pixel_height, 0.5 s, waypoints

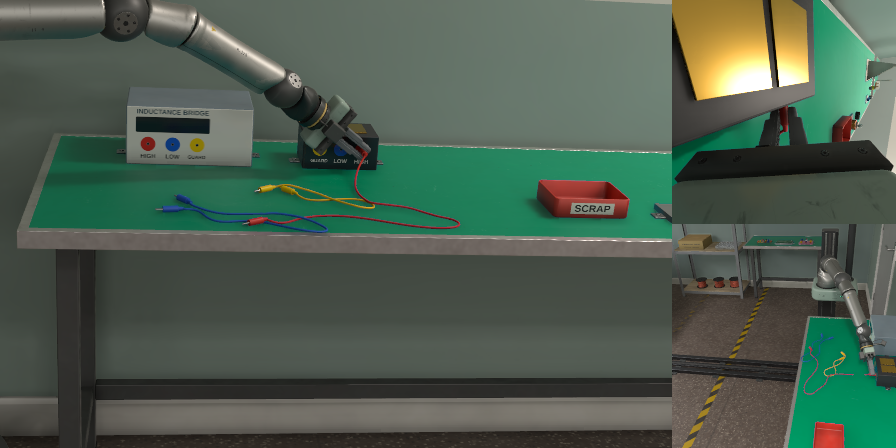R 93 617 2217, 74 60 31, 61 -79 8, 11. Base. Camera 666, 2 33 94, 100 -7 0

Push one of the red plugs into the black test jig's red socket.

R359148048501498500490 B500500500
